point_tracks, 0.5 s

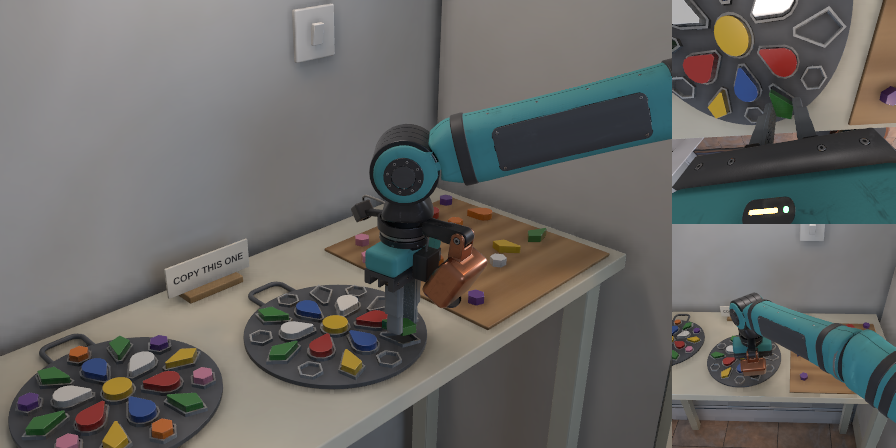R 90 129 1039, 2 91 42, 63 -34 70, 25. Camera 597, -2 -91 -42
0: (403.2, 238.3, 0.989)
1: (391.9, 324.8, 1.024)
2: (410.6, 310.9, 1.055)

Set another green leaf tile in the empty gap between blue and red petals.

0: (403.9, 249.1, 0.996)
1: (397.9, 330.7, 1.039)
2: (406.2, 324.4, 1.053)
